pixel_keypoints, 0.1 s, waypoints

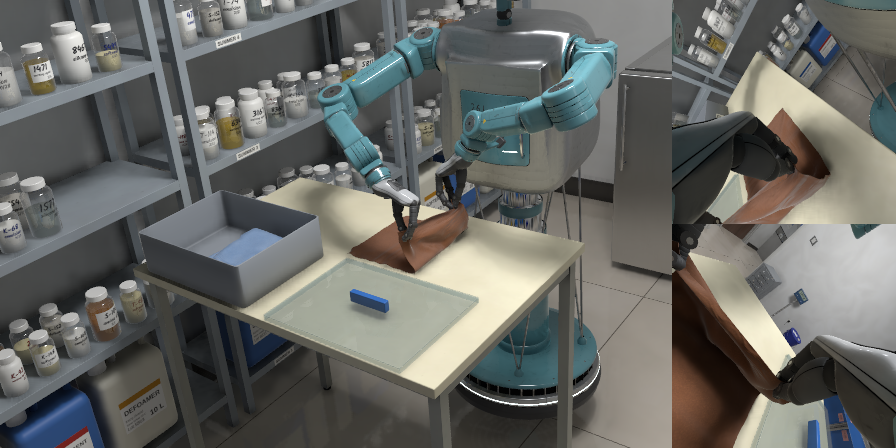R 169 25 1873, 9 98 17, 75 4 -66, 0, tips 12 43 124, 21 48 125, 2 49 125. L 300 -53 2006, 10 98 19, 75 5 -66, 0, tips 12 -44 124, 22 -50 126, 4 -49 125. Base. Camera 953, -12 -89 -44

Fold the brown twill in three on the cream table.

R559446509560520508567520509t506531485i497480490m503491494 L605404511614473508608473508t506471486i497521490m501510494 B500500500
